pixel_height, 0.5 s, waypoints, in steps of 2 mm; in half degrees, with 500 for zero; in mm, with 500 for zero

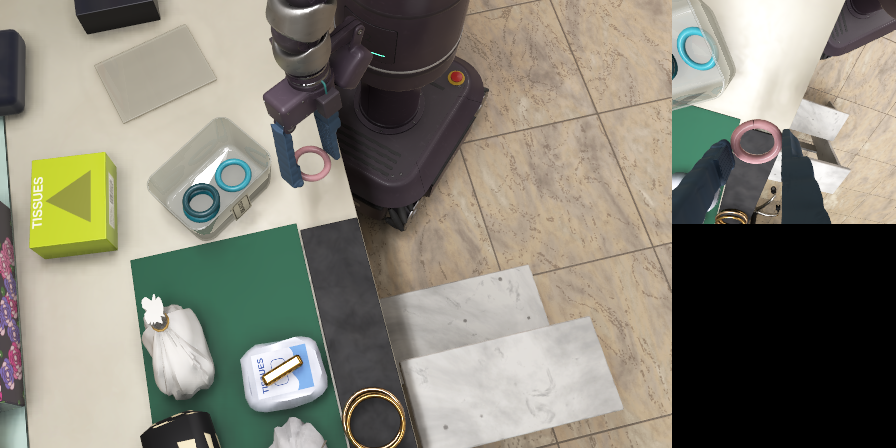R -27 1023 506, 13 98 -18, 74 3 67, 66. Camera 1876, -1 94 35, 100 1 0

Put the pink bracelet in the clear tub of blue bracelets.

R229138427499491503484
